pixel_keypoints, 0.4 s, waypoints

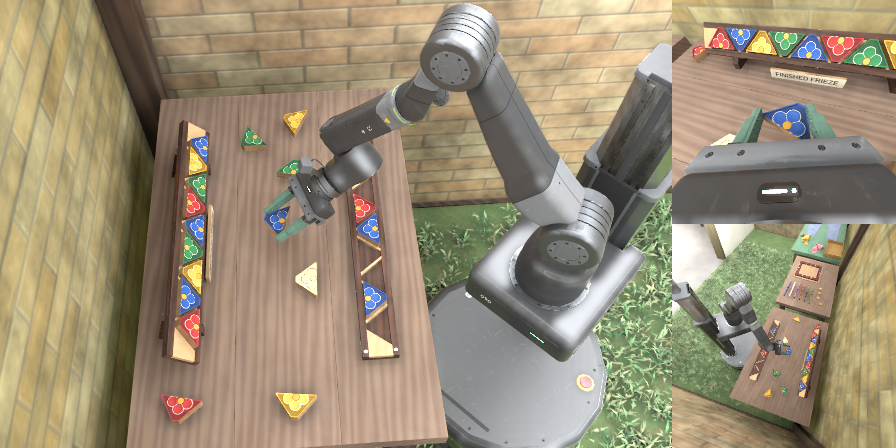R -125 -2 1402, -77 57 28, -39 -77 50, 62. Base. Camera 1264, 0 -54 -84

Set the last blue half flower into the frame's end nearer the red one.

R526367556497442553479409546 B500500500
